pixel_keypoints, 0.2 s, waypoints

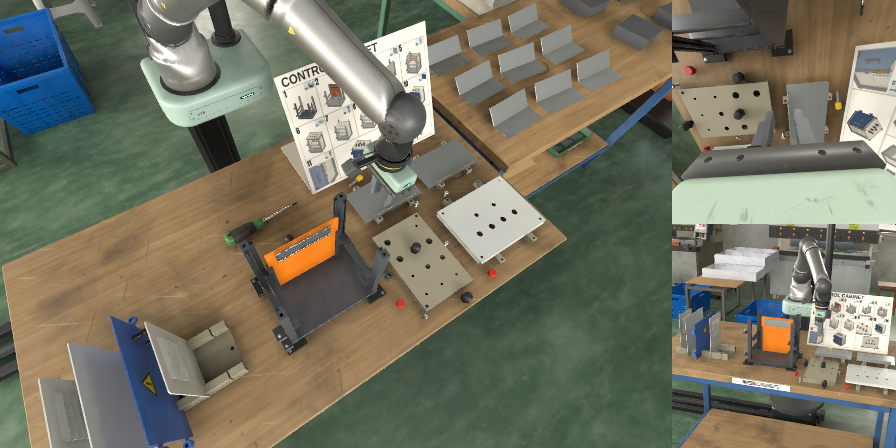R 99 -64 727, -2 47 88, -53 -75 39, 28. Base. Camera 750, 2 -47 -88

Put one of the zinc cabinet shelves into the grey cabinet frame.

R559411567556471558544449557 B500500500
